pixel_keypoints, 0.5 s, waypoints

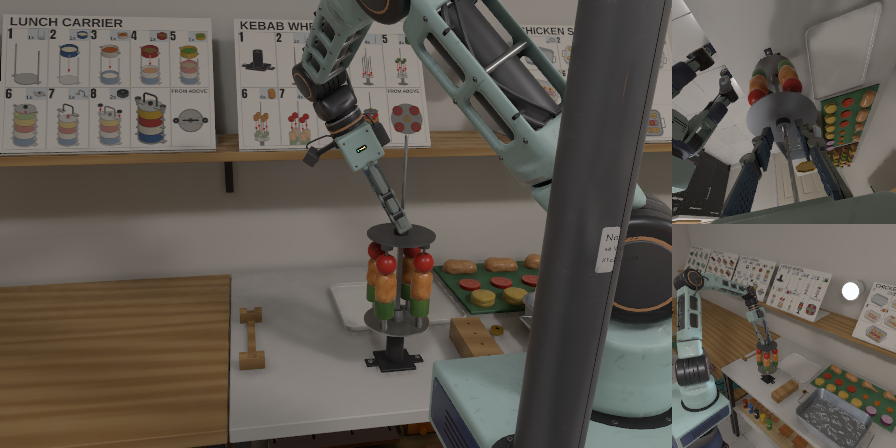R 109 -14 977, 48 80 35, -13 -33 94, 40. Base. Camera 603, 1 -95 -32

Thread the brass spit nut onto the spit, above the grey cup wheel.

R510302441549400453537389453 B500500500
